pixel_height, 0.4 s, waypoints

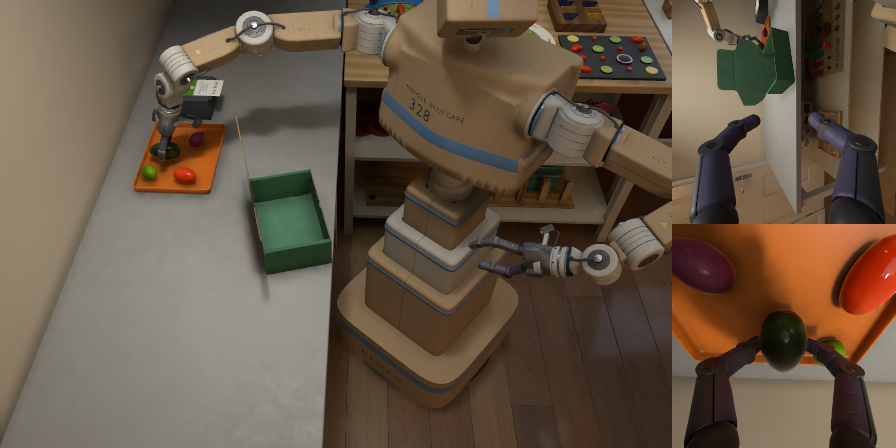R -476 1175 1287, -28 96 1, -4 0 -100, 44, tips 0 -32 146, 0 29 147. L 300 1029 802, -85 37 38, 40 91 1, 57, tips 0 37 146, 0 -36 147. Base. Camera 1219, 0 76 65, 100 0 0

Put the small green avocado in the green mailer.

R162134102500500500485t500506499i500490498 L480255190500500500501t500500500i500500500 B500500500
